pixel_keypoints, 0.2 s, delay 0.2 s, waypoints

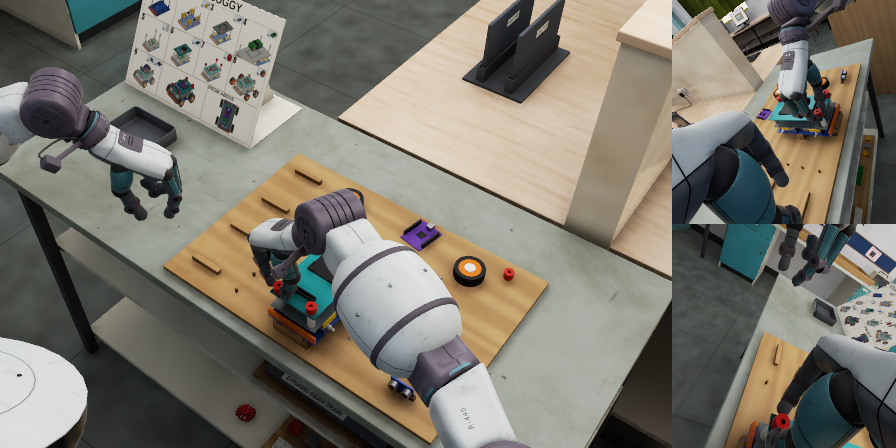R -101 101 1308, 0 70 71, -67 -53 52, 10, tips 23 34 153, 24 74 156, 9 55 87. L -311 -24 1299, 1 70 72, -99 9 -7, 13, tips 22 -34 153, 23 -81 155, 9 -55 93. Base. Camera 1905, 0 -69 -72

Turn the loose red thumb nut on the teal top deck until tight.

R437514500445590501437580498t482507500i517493500m500500500 L306399500309479500331476500t500500500i500500500m500500500 B500500500
